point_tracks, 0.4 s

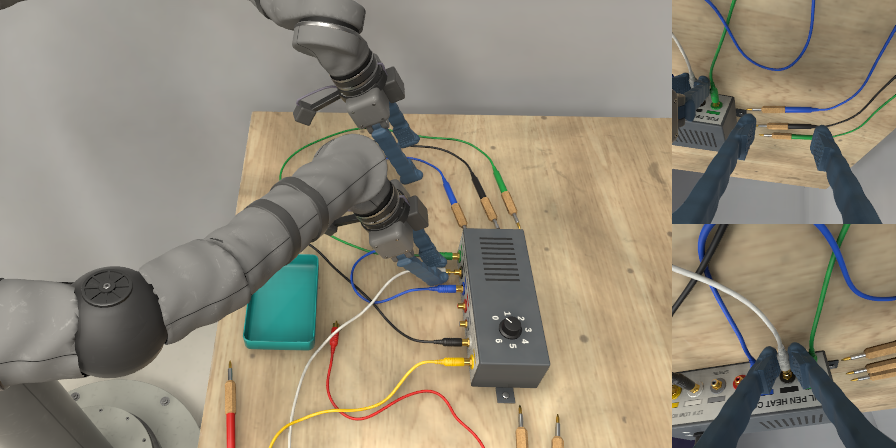R 147 68 934, 53 54 66, 3 -78 62, 10. L 108 -103 948, 47 55 69, 2 -78 62, 60. Camera 811, 0 -62 -79
0: (396.2, 225.5, 0.855)
1: (434.5, 277.0, 0.925)
2: (433.1, 260.3, 0.944)
10: (372.7, 99.6, 0.865)
11: (405.6, 135.9, 0.972)
12: (408.3, 174.0, 0.923)

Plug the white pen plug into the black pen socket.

0: (408.4, 227.0, 0.852)
1: (445.6, 275.7, 0.925)
2: (444.5, 264.5, 0.937)
10: (373.1, 99.7, 0.865)
11: (405.9, 135.9, 0.972)
12: (408.6, 174.0, 0.923)
